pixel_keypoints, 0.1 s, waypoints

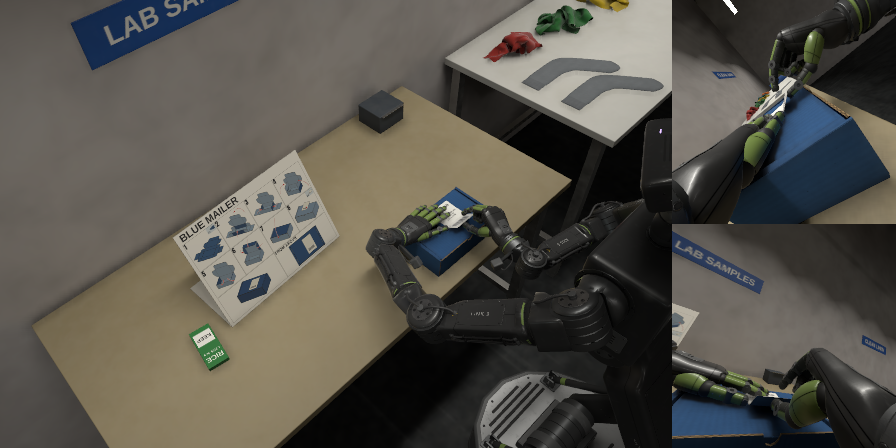R 364 -14 1605, -59 -9 80, -11 -98 -19, 7, tips 15 31 124, 15 62 125, 7 43 74, -10 40 66, -22 38 59. L 262 50 1676, 35 36 86, -63 77 -6, 30, tips 56 -104 75, 27 -144 97, 4 -154 101, -18 -145 97, -40 -123 85. Base. Camera 2186, -7 -65 -76

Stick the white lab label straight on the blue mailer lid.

R663497500628500501627482500t500500500i500501500m500500500r500500500l501500500 L580506507584538505591525506t500500500i499511511m499511511r503510510l500500500 B500500500
